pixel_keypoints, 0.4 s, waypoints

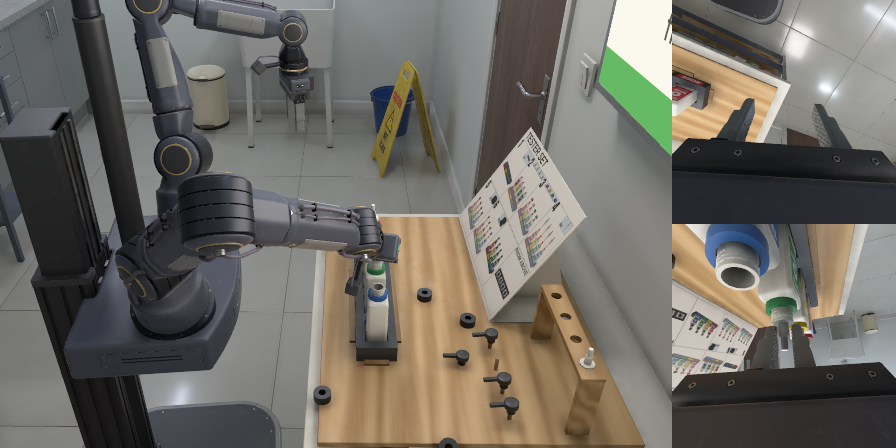R 79 60 1267, 19 21 96, -97 -13 22, 17. L -99 -254 1548, 0 85 53, -31 -51 80, 67. Base. Camera 907, 0 -85 -53

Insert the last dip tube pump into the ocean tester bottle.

R530518494549537494528532495 L457273500 B500500500
